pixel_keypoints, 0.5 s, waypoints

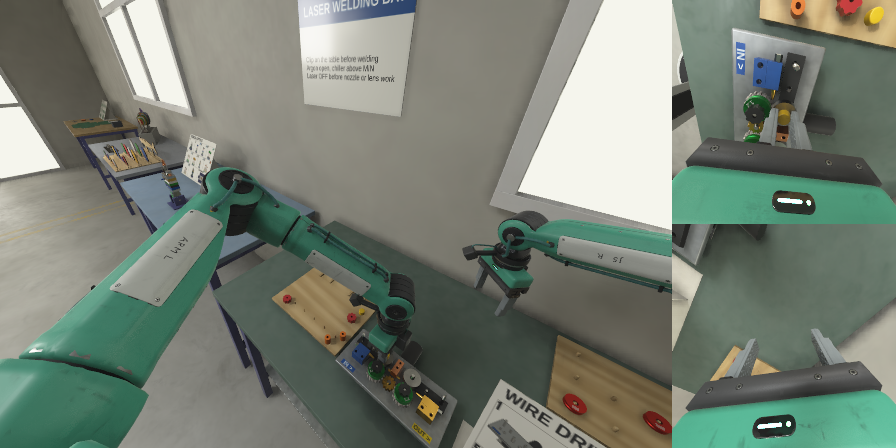R 394 187 621, 1 84 55, -11 -55 83, 78. L 125 322 605, 0 84 54, 67 -40 62, 18. Base. Camera 689, 0 -84 -55

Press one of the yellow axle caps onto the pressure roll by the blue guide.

R669555500664631501640586501 L553650509551687503544699513 B500500500
